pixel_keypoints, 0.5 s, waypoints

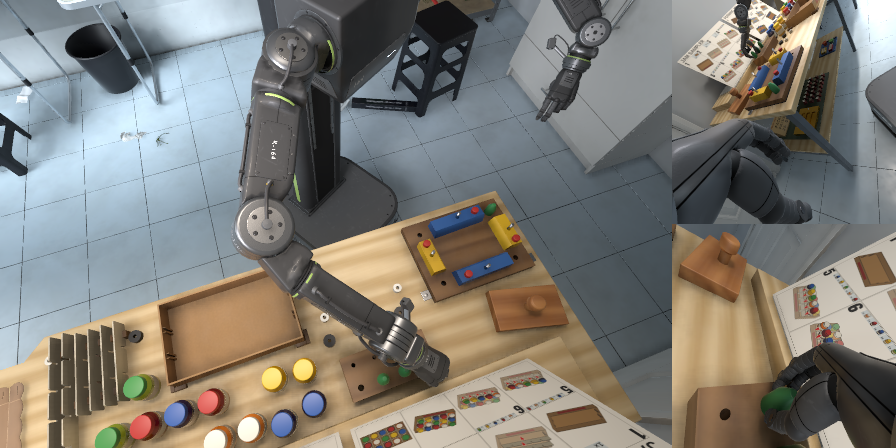R 195 299 764, 1 44 90, 91 37 -19, 17, tips 13 24 104, 20 53 105, 5 53 104, -8 34 54, -18 33 48. L 593 -327 1010, 2 44 90, 44 -81 38, 50, tips 13 -8 105, 20 -71 105, 5 -70 106, -8 -34 55, -18 -33 50. Base. Camera 845, -1 -44 -90

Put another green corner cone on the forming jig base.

R608691472587697474598704478t502521493i498489496m500491496r500500497l501501497 L729277500708315502702343498t500500500i500500500m500500500r500500500l500500500 B500500500
